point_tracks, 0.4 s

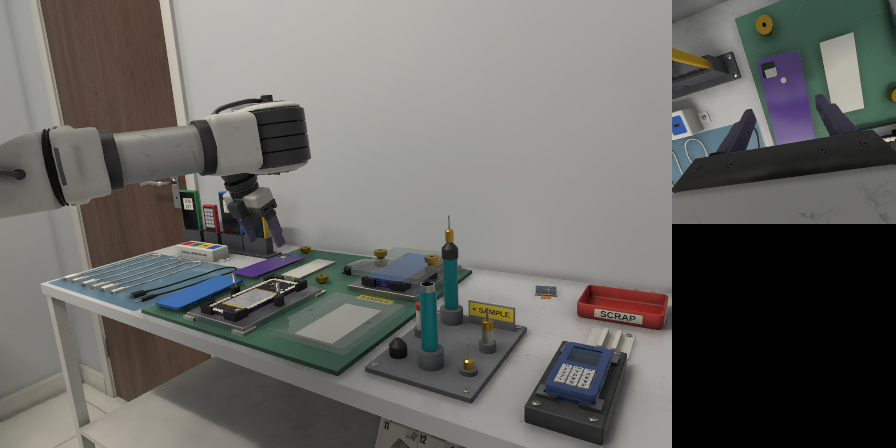R -158 32 1064, 29 85 45, 76 8 -64, 84. Base. Camera 1169, -8 -97 -21
0: (244.2, 190.3, 1.010)
1: (249.2, 235.3, 1.097)
2: (280.2, 240.0, 1.031)
base: (0.000, 0.000, 0.000)

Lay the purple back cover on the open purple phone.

0: (250.0, 195.9, 1.022)
1: (254.5, 239.9, 1.109)
2: (285.5, 244.9, 1.043)
